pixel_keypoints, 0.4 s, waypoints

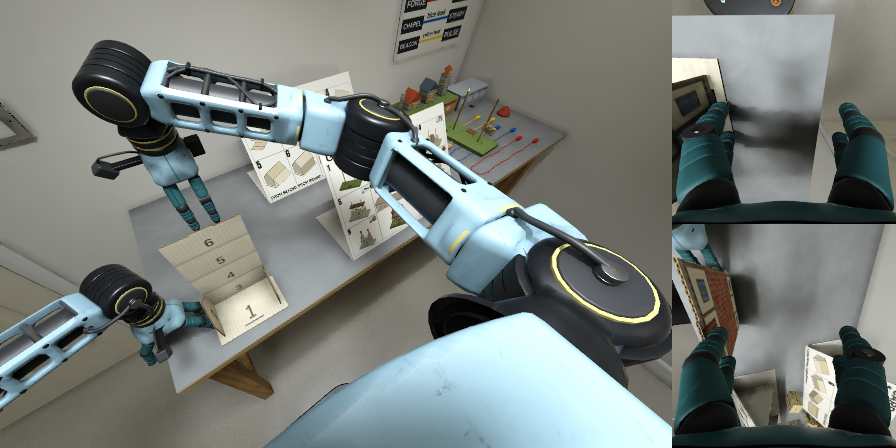R -275 -58 484, -13 45 88, -53 -78 32, 112, tips 19 -66 131, 19 66 131, -19 66 131, -19 -66 131. L -341 245 561, -2 64 77, -83 42 -37, 112, tips 19 66 131, 19 -66 131, -19 -66 131, -19 66 131. Base. Camera 611, 0 -62 -78

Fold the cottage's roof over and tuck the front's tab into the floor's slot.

R336414504376517498352440504t500500500i500499500r500500499 L318638511315693510376641509t500500500i500500500m500500500r500500500 B500500500
